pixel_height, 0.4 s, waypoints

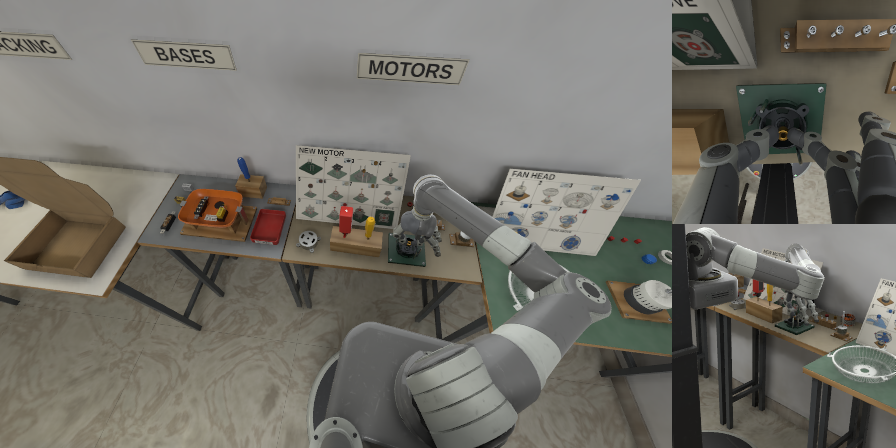R 275 845 487, 3 100 -1, 98 -3 -20, 10, tips 0 -19 176, 30 104 172, 0 15 178, -30 100 174. Base. Camera 909, 0 83 56, 100 0 0

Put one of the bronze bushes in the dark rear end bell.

R408243046500500500490t500505498i500500500m500493498r500500500
